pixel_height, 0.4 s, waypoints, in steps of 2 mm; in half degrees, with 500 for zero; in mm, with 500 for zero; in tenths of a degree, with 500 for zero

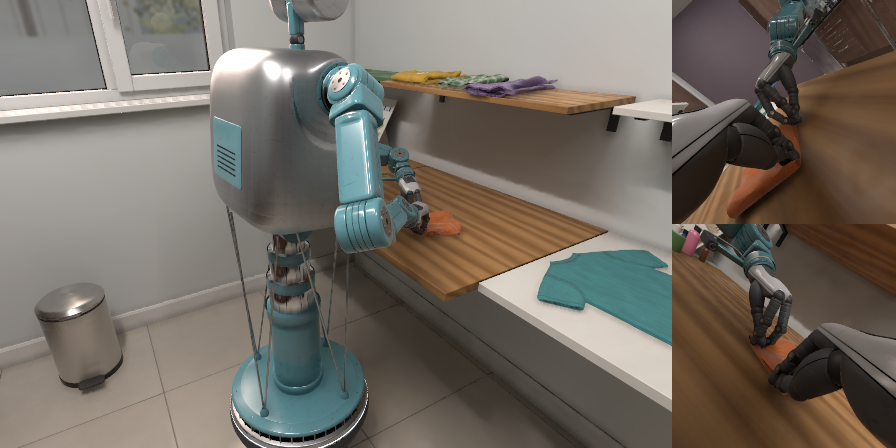R 227 532 1123, 18 88 43, 60 -44 66, 0, tips 13 47 122, 22 45 124, 3 46 124. L 233 532 1214, 14 91 -39, -18 41 89, 0, tips 13 -56 120, 21 -43 123, 3 -50 126. Base. Camera 1328, -1 41 91, 100 2 0

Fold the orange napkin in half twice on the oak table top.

R414228401495498499500t507530482i496478487m502491495 L413217396500500500500t506475485i496519489m502515491
